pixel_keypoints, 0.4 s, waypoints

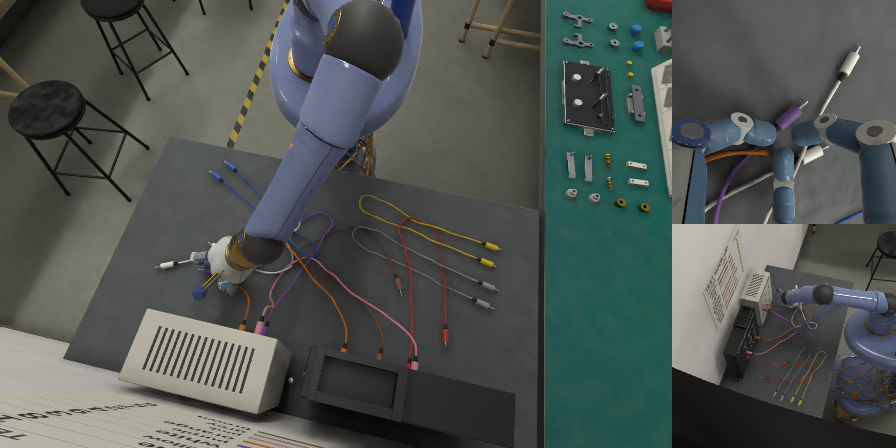R -254 95 809, -54 26 80, -30 -95 11, 15, tips 0 -16 133, 13 8 133, -14 7 133. Base. Camera 809, 2 -39 -92

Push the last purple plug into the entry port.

R397553511382581511377553511t500500500i500500500m500500500 B500500500
